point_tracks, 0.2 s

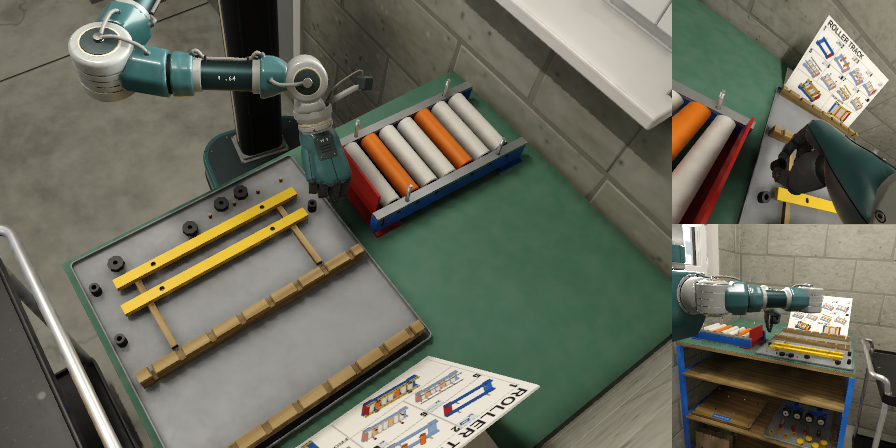R -6 -61 1104, -5 52 86, 38 80 -46, 3, tips 16 35 125, 16 61 126, 7 44 68, -10 40 60, -21 40 54. Base. Camera 1013, 5 -51 -86
0: (334.8, 150.0, 1.001)
1: (329.3, 185.3, 1.109)
2: (333.9, 194.8, 1.098)
3: (0.016, 0.035, 0.125)
4: (0.016, 0.061, 0.126)
5: (0.007, 0.044, 0.068)
6: (-0.010, 0.040, 0.060)
7: (-0.021, 0.040, 0.054)
base: (0.000, 0.000, 0.000)

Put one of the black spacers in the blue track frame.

0: (348.1, 131.6, 0.973)
1: (341.4, 170.2, 1.080)
2: (346.0, 178.6, 1.071)
3: (0.016, 0.046, 0.121)
4: (0.018, 0.050, 0.122)
5: (0.007, 0.044, 0.066)
6: (-0.010, 0.040, 0.058)
7: (-0.021, 0.041, 0.052)
